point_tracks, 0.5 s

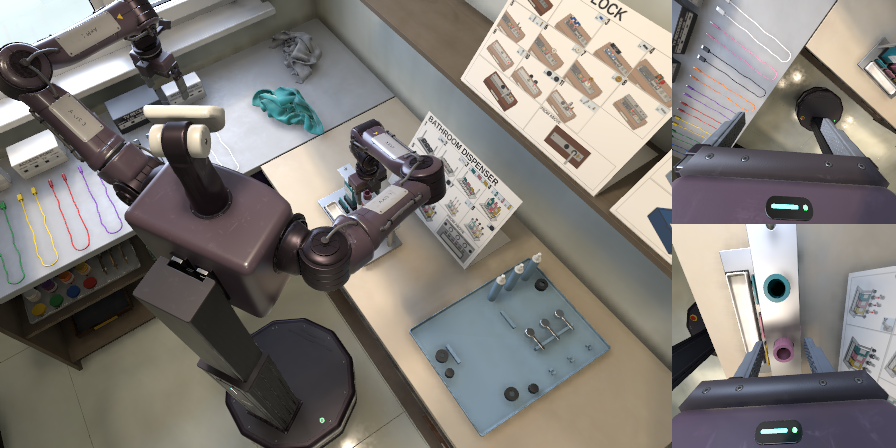R 101 -90 1531, 6 52 85, 85 -47 22, 57. L -467 -374 1334, 6 52 85, 89 35 -28, 110. Base. Camera 2190, -6 -51 -86
0: (366.5, 171.9, 1.429)
1: (356.5, 200.4, 1.523)
2: (376.9, 189.3, 1.540)
10: (149.3, 52.1, 1.231)
11: (185.3, 94.2, 1.315)
12: (147.9, 81.3, 1.352)
base: (0.000, 0.000, 0.000)

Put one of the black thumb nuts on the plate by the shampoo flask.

0: (366.2, 160.3, 1.382)
1: (355.9, 190.5, 1.476)
2: (377.0, 179.1, 1.493)
10: (149.3, 52.1, 1.231)
11: (185.2, 94.2, 1.315)
12: (147.8, 81.4, 1.352)
